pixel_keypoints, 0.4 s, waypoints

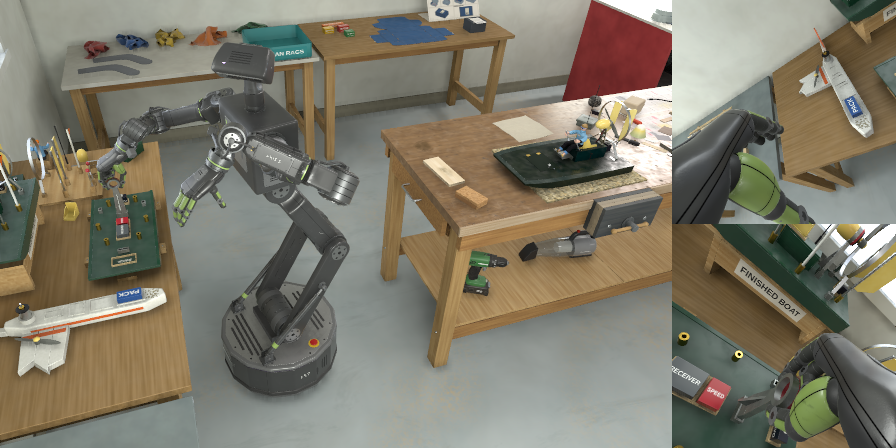R -765 -132 1850, -5 78 62, -95 15 -27, 15, tips 16 25 124, 16 66 125, 6 45 62, -10 43 56, -22 42 51. L -350 -34 1394, -1 78 63, 87 -31 40, 96, tips 15 12 123, 21 -106 124, 4 -106 125, -13 -107 122, -28 -104 102. Base. Camera 1231, 1 -78 -62

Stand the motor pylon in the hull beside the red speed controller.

R271399501282443500275444503t502525492i503477492m500500501r500500500l500500500 L358421500 B500500500
